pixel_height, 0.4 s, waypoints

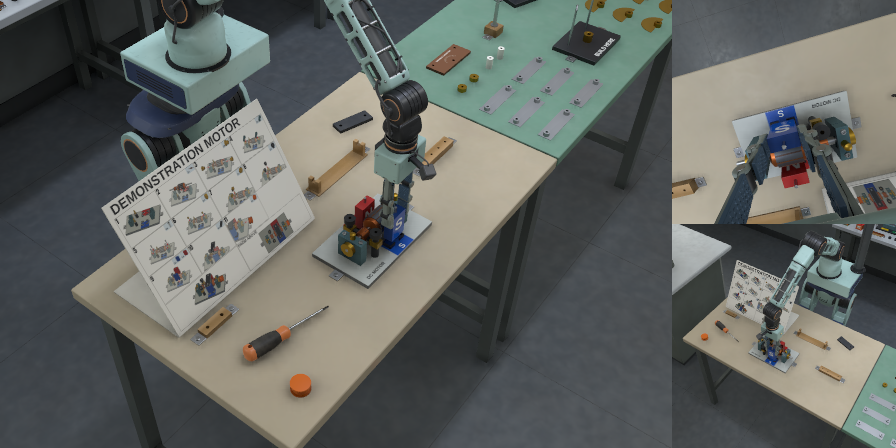R 125 1199 1241, 0 100 0, -61 0 -79, 43. Base. Camera 1301, 0 71 71, 100 0 0

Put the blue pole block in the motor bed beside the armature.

R395213094500500500491 B500500500
